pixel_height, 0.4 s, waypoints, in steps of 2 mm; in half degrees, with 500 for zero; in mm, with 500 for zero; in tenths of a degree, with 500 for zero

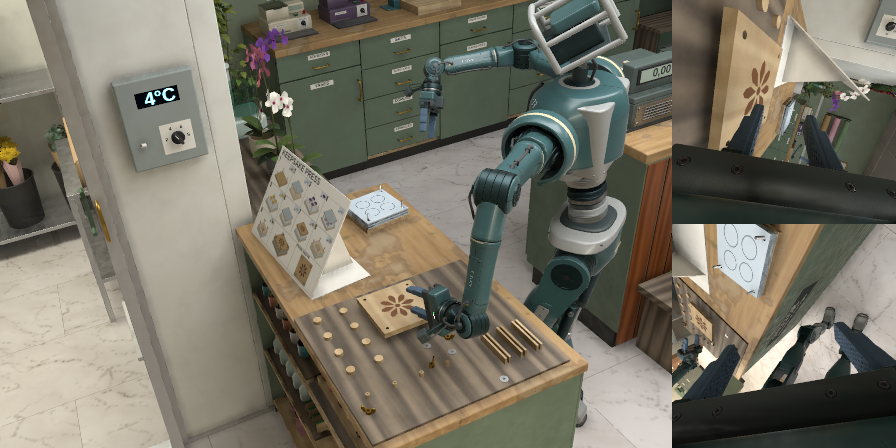R 216 964 2029, -18 82 -55, 30 57 76, 110. L 100 1072 1302, -54 28 79, -14 -96 24, 46. Base. Camera 2034, -5 54 84, 100 9 0

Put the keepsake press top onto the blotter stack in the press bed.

R426130535 L422323464484518490500 B500500500
